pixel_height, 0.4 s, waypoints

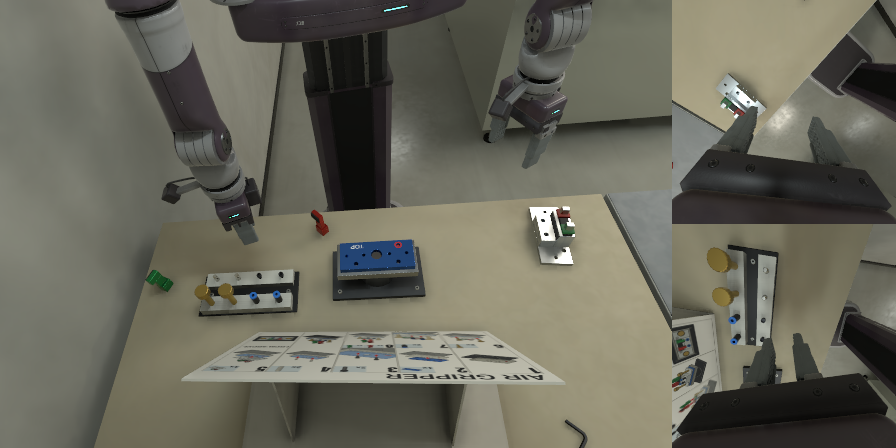R -228 591 421, 0 100 1, -31 -1 95, 27. L 267 528 526, 0 100 -1, -50 1 87, 72. Base. Camera 719, -8 81 58, 99 10 0

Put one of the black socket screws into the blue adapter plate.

R277266057499463499494 L513146191500500500500 B500500500
